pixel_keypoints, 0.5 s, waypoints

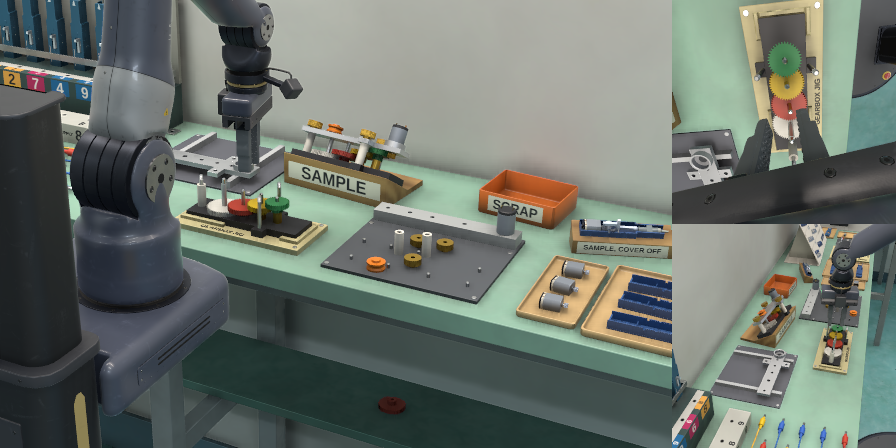R -140 -102 1800, -2 90 43, -26 41 -88, 28. Base. Camera 782, 1 -91 -42

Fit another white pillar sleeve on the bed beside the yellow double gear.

R526346466520445468530465465 B500500500
